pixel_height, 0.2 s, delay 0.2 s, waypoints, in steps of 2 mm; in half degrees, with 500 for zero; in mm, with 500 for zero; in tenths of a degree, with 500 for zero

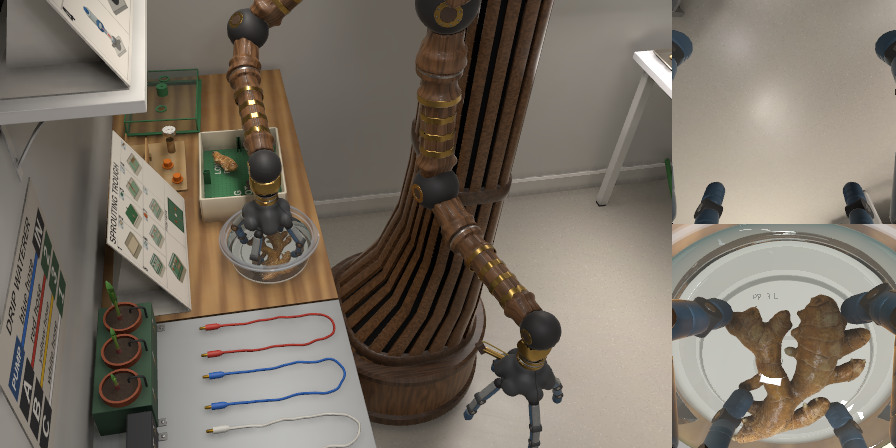R -145 1335 1307, 0 100 0, 95 0 -31, 120, tips 0 -69 179, 73 1 179, -1 71 178, -51 -4 176. L 449 1423 897, 0 100 0, -21 0 98, 195, tips 0 110 179, 110 0 179, 0 -110 179, -110 0 179. Base. Camera 2138, 2 69 73, 100 -2 0

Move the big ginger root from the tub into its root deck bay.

R268249401500500499486t500517498i472499496m501473496r505504499 L512404358500500500500 B500499500
